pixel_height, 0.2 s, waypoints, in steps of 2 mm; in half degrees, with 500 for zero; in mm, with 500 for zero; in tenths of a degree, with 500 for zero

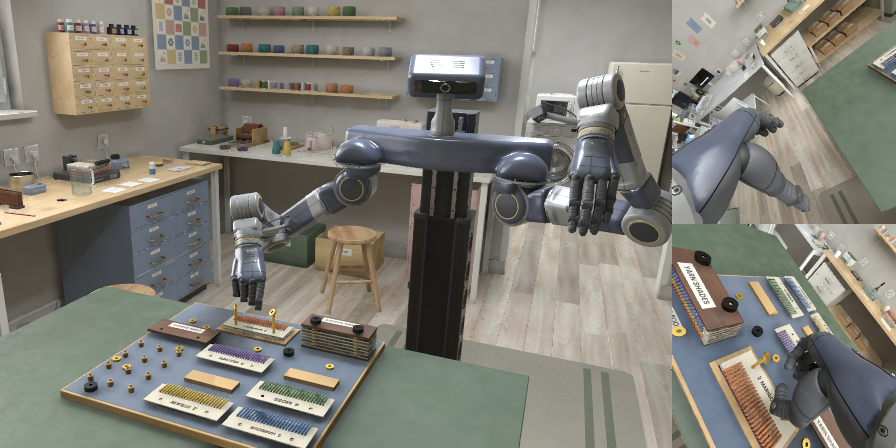R -164 569 1214, 2 100 0, 16 -1 -99, 11, tips 17 28 106, 17 66 108, 7 44 74, -10 40 64, -21 39 59. L 430 270 977, 0 100 0, 36 0 93, 96, tips 15 12 123, 21 -106 124, 4 -106 125, -13 -107 122, -28 -104 102. Base. Camera 1482, 1 29 96, 100 -3 0

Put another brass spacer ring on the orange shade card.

R253306456501518501499t500500500i500500500m500500500r500500501l500500500 L575217606
